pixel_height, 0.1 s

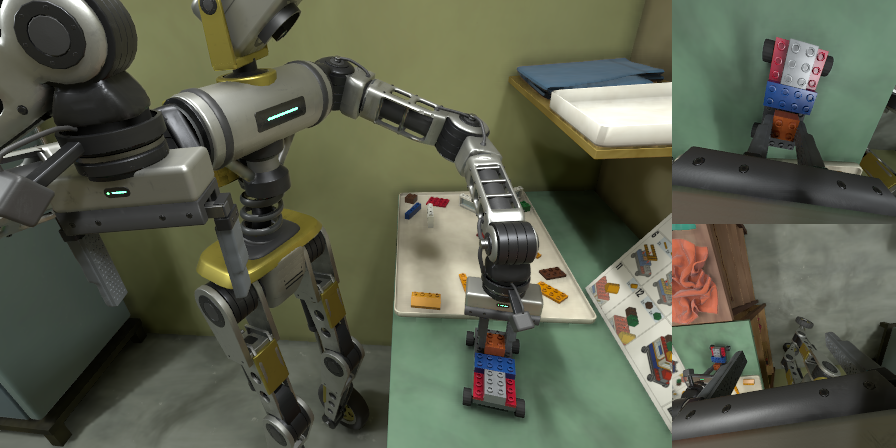R -169 209 271, 0 100 0, -100 0 2, 110. L 224 542 469, 0 100 1, -95 0 32, 30. Base. Camera 609, -5 51 86, 99 10 0

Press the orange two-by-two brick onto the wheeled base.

L494345057500500500470
